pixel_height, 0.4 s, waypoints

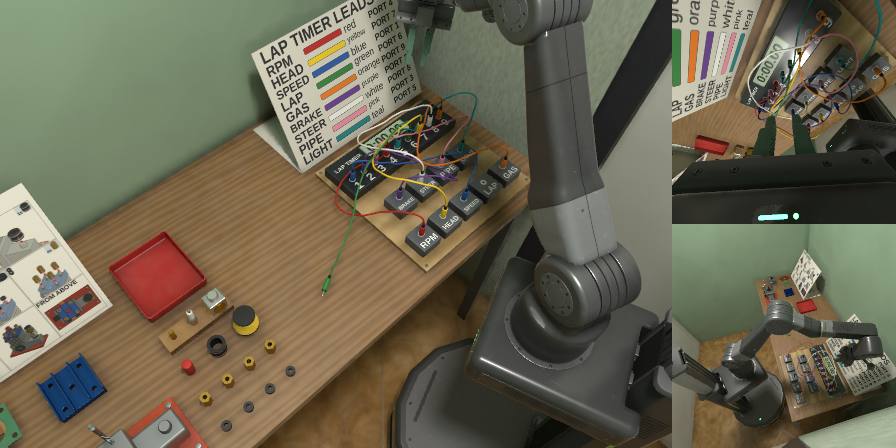R 178 779 943, -11 92 -37, 98 4 -20, 20. Base. Camera 1042, 1 83 56, 100 -1 0

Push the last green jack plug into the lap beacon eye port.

R402063317493559494500 B500500500
